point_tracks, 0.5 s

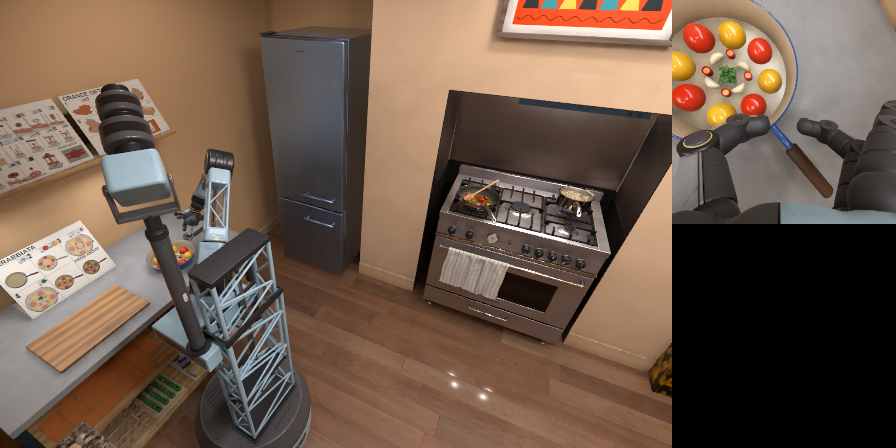R -886 54 2002, -52 73 44, -38 -66 65, 32, tips 0 -29 158, 30 124 158, 0 26 160, -30 125 157. Base. Camera 1288, 0 -82 -57
0: (190.4, 217.1, 1.950)
1: (183.9, 235.3, 1.985)
2: (183.1, 229.3, 2.019)
3: (0.000, -0.029, 0.158)
4: (0.030, 0.124, 0.158)
5: (0.000, 0.026, 0.160)
6: (-0.030, 0.125, 0.157)
base: (0.000, 0.000, 0.000)

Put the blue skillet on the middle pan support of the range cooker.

0: (199.2, 212.6, 2.018)
1: (189.9, 231.7, 2.003)
2: (184.9, 227.1, 2.025)
3: (0.000, -0.030, 0.158)
4: (0.030, 0.125, 0.157)
